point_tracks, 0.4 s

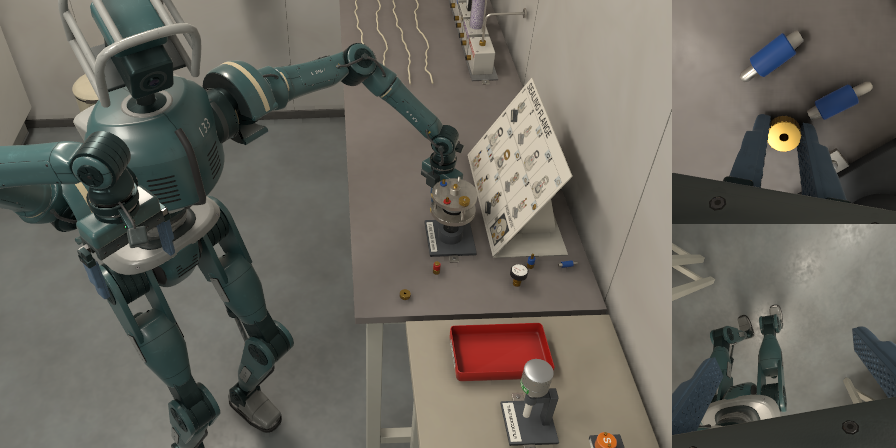R -306 66 1096, 3 72 69, -69 52 -51, 110. L 285 -63 1973, 3 72 69, 64 51 -57, 24. Base. Camera 1337, -3 -72 -69
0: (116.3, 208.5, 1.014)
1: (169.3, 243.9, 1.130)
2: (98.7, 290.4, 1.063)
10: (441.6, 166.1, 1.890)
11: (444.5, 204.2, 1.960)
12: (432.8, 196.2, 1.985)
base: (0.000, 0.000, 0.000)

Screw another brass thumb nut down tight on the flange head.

10: (442.8, 158.1, 1.872)
11: (442.6, 194.5, 1.949)
12: (436.7, 191.0, 1.960)
